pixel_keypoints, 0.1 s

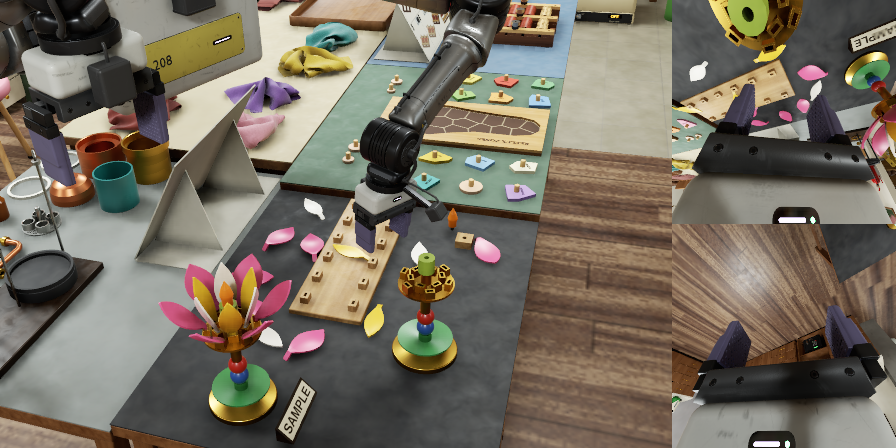R -218 -74 719, 5 83 55, 68 -43 60, 94. L 79 17 1286, -4 81 58, -78 34 -53, 66. Base. Camera 975, -5 -83 -55

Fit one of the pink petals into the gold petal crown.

R242200500 L522432521496531520530504524 B500500500
